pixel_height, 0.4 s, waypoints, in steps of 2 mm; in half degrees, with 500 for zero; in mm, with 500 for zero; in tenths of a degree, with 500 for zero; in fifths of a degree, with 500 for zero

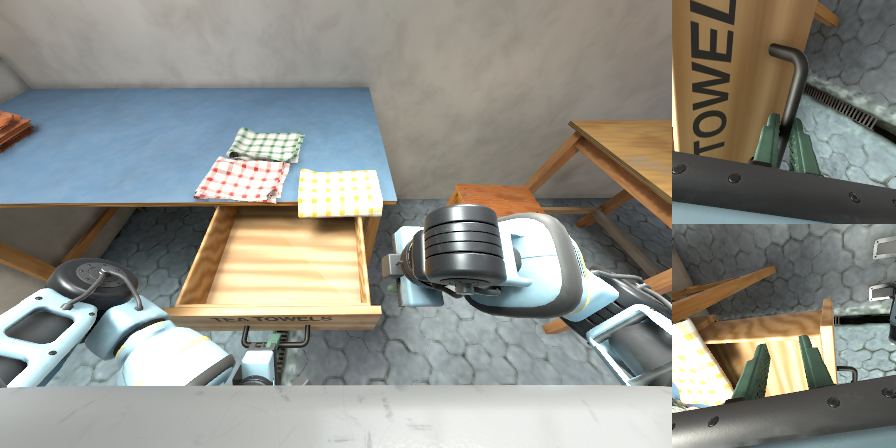R 109 393 185, -9 95 30, 1 30 -95, 34. L -133 554 100, 0 69 72, 1 72 -69, 12. Base. Head 0 52. Camera 1251, 0 78 62, 100 0 0

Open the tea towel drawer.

R393275429 L274346349499500500488 B490499500 E499499
